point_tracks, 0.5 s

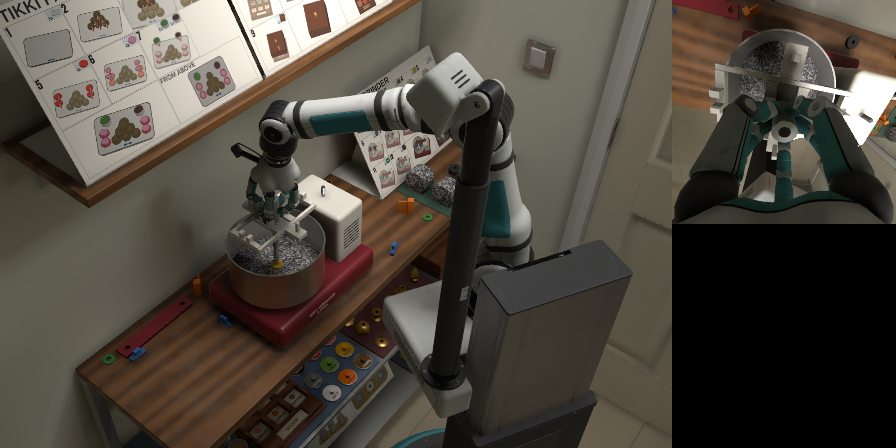R -142 -42 1710, -12 63 76, 98 -4 19, 22, tips 0 -18 146, 16 -5 146, 11 16 147, -12 17 146, -18 -6 146. Base. Camera 2286, 0 -74 -68
0: (275.1, 167.0, 1.618)
1: (262.2, 204.4, 1.706)
2: (281.0, 203.7, 1.714)
3: (0.000, -0.018, 0.146)
4: (0.016, -0.005, 0.146)
5: (0.011, 0.016, 0.147)
6: (-0.012, 0.017, 0.146)
7: (-0.018, -0.006, 0.146)
base: (0.000, 0.000, 0.000)

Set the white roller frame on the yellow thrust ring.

0: (275.6, 171.3, 1.626)
1: (266.0, 208.1, 1.715)
2: (278.2, 207.7, 1.720)
3: (0.000, -0.004, 0.138)
4: (0.001, -0.001, 0.137)
5: (-0.002, 0.000, 0.135)
6: (0.000, -0.001, 0.134)
7: (0.000, 0.001, 0.135)
